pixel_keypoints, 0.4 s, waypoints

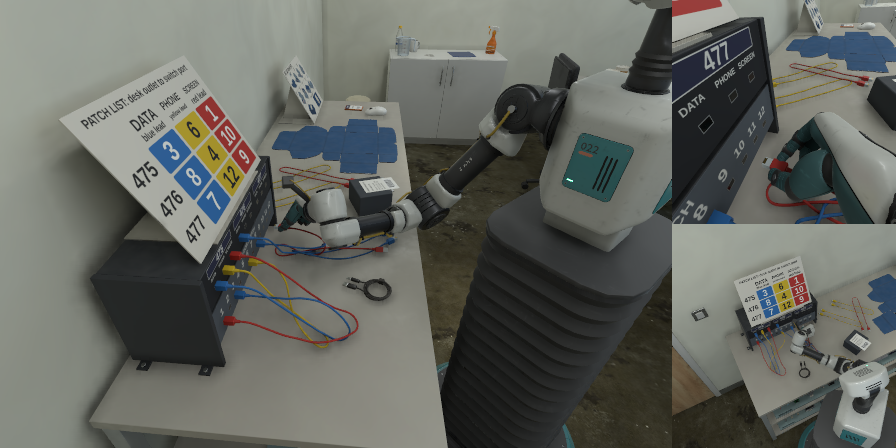R -141 4 1016, -63 59 50, 10 -58 81, 2, tips 18 34 124, 16 58 125, 7 45 63, -10 43 56, -22 42 51. Base. Camera 683, 0 -81 -58

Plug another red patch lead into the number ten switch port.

R470461504443505507444500501t500511497i502490496m500500501r500500500l501499501 B500500500
